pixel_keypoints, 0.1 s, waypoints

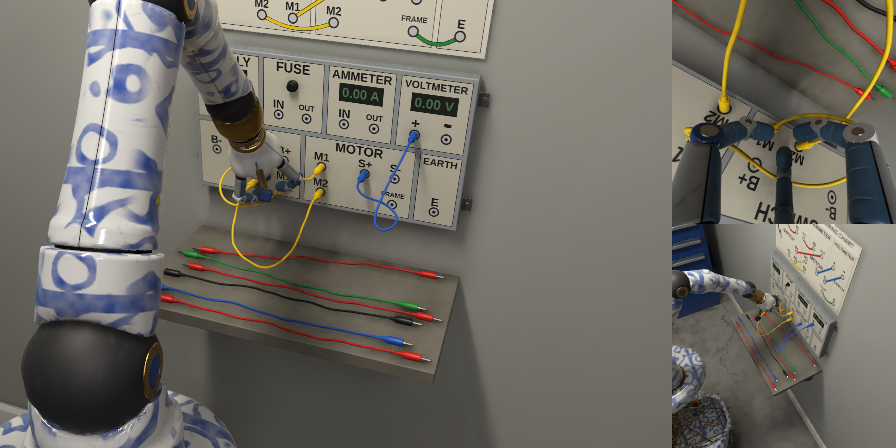R -118 -66 1132, 14 46 88, -96 -15 23, 23, tips 0 -20 133, 17 10 133, -16 9 132. Base. Camera 1456, 5 -88 -47

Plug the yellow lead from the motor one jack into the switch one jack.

R410382471441444473414438474t500500500i501501500m500500500 B499500500
